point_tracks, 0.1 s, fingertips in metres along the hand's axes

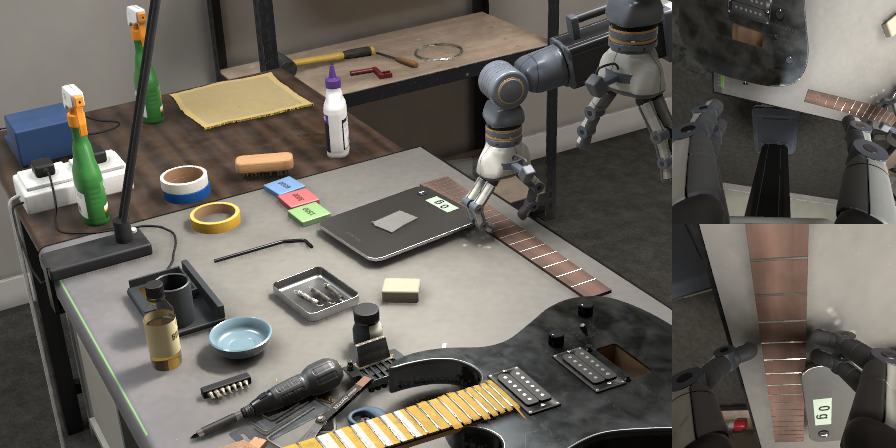R 284 -4 1885, 8 89 45, -90 26 -36, 54, tips 0 -36 134, 12 35 136, -12 35 135. L 385 -92 1478, 7 89 45, -60 -32 73, 126, tips 0 75 145, 12 -74 147, -12 -74 147. Camera 890, -7 -89 -45
0: (503.0, 155.4, 1.831)
1: (522.0, 215.1, 1.899)
2: (484.9, 226.6, 1.872)
3 thumb: (0.000, -0.036, 0.134)
4 index: (0.012, 0.035, 0.136)
5 middle: (-0.012, 0.035, 0.135)
10: (630.5, 66.6, 1.424)
11: (584.0, 138.3, 1.532)
12: (671.9, 168.9, 1.425)
13 thumb: (0.000, 0.075, 0.145)
14 index: (0.012, -0.074, 0.147)
15 middle: (-0.012, -0.074, 0.147)

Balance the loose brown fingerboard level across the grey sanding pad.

0: (503.3, 158.0, 1.833)
1: (522.4, 217.6, 1.900)
2: (485.1, 229.1, 1.873)
3 thumb: (0.000, -0.036, 0.135)
5 middle: (-0.012, 0.036, 0.136)
10: (630.4, 66.6, 1.424)
11: (583.9, 138.4, 1.532)
12: (671.8, 169.0, 1.425)
